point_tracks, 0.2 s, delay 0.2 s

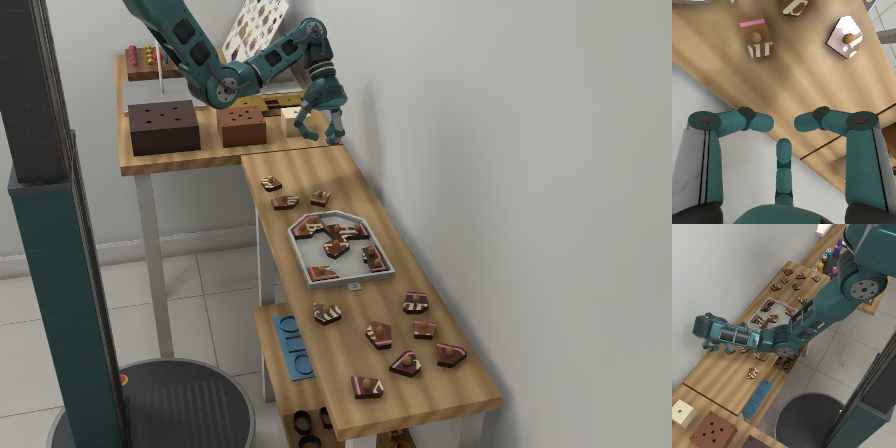R -27 -197 1689, -3 84 54, -54 -47 70, 27, tips 0 -22 136, 19 11 136, -19 11 136. Base. Camera 856, 3 -84 -54
0: (324.5, 91.8, 1.625)
1: (328.8, 143.5, 1.673)
2: (318.3, 135.8, 1.706)
3: (0.000, -0.022, 0.136)
4: (0.019, 0.011, 0.136)
5: (-0.019, 0.011, 0.136)
base: (0.000, 0.000, 0.000)

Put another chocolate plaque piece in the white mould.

0: (324.2, 91.8, 1.624)
1: (328.7, 143.5, 1.673)
2: (318.1, 135.8, 1.705)
3: (0.000, -0.021, 0.135)
4: (0.018, 0.010, 0.135)
5: (-0.018, 0.011, 0.136)
base: (-0.063, 0.001, -0.011)
